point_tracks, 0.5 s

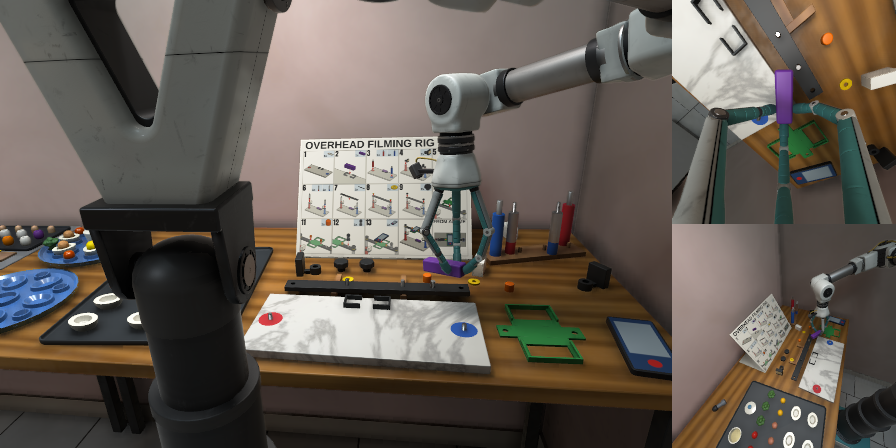R 218 76 777, 8 97 25, 96 -14 24, 24, tips 0 -18 199, 17 10 199, -15 8 198. Base. Camera 1253, -5 -93 -35
0: (455.6, 199.7, 0.748)
1: (445.5, 267.0, 0.772)
2: (467.1, 263.0, 0.783)
3: (0.000, -0.018, 0.199)
4: (0.017, 0.010, 0.199)
5: (-0.015, 0.008, 0.198)
base: (0.000, 0.000, 0.000)

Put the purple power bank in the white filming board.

0: (381.6, 205.7, 0.768)
1: (381.5, 272.8, 0.779)
2: (391.4, 268.6, 0.798)
3: (0.000, -0.009, 0.196)
4: (0.005, 0.001, 0.194)
5: (-0.006, 0.003, 0.196)
